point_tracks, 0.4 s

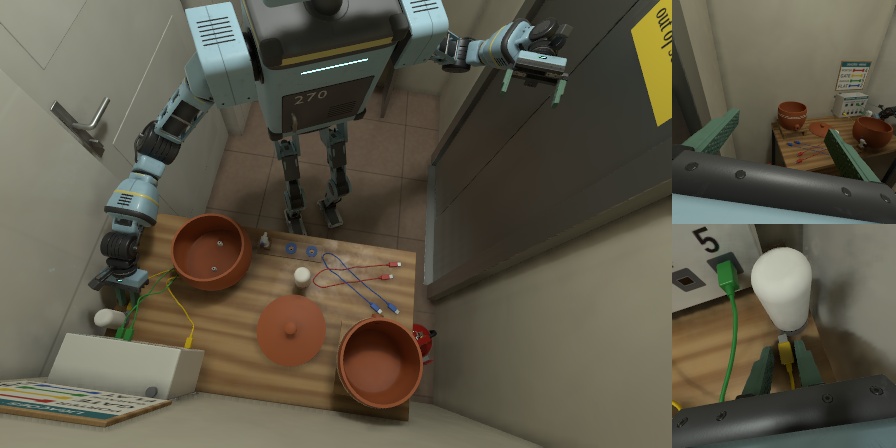R -624 237 1013, -19 86 48, -97 -22 1, 28. L 478 -316 832, -40 86 -30, -91 -33 27, 110. Base. Camera 1103, 7 -37 -93
0: (123.3, 270.4, 0.955)
1: (135.6, 303.6, 1.013)
2: (120.2, 300.0, 1.014)
10: (538.9, 60.6, 0.868)
11: (500.9, 89.5, 0.849)
12: (556.5, 101.6, 0.815)
base: (0.000, 0.000, 0.000)

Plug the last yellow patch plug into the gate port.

0: (126.0, 271.7, 0.970)
1: (137.8, 304.3, 1.027)
2: (122.6, 300.8, 1.028)
10: (538.9, 60.4, 0.868)
11: (500.9, 89.3, 0.849)
12: (556.5, 101.4, 0.815)
